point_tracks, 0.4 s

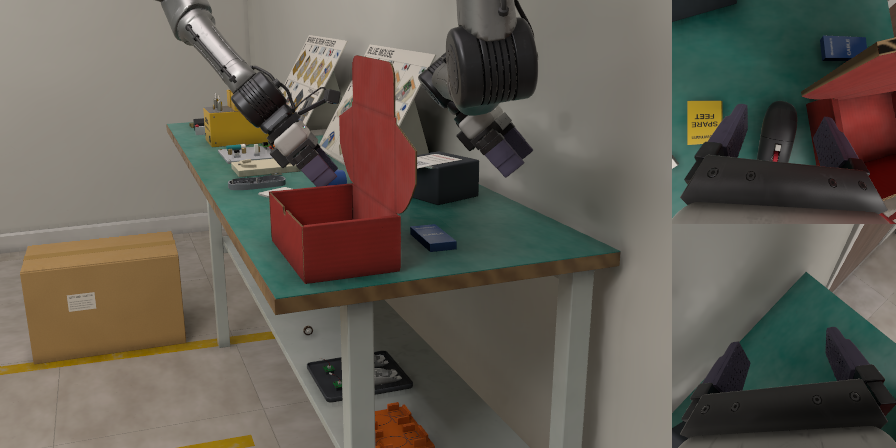R 297 -109 1286, 65 76 -3, -36 27 -89, 94. L -19 -88 1372, 66 74 15, -2 22 -98, 82. Base. Camera 395, -3 -96 -28
0: (467.2, 102.4, 1.289)
1: (519.6, 150.8, 1.337)
2: (509.0, 164.6, 1.235)
10: (278.7, 122.0, 1.354)
11: (323.3, 178.0, 1.322)
12: (325.2, 169.1, 1.422)
base: (0.000, 0.000, 0.000)

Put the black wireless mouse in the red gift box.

0: (467.3, 102.4, 1.289)
1: (519.7, 150.8, 1.336)
2: (509.1, 164.6, 1.235)
10: (283.0, 144.4, 1.365)
11: (326.8, 200.6, 1.332)
12: (329.3, 190.2, 1.432)
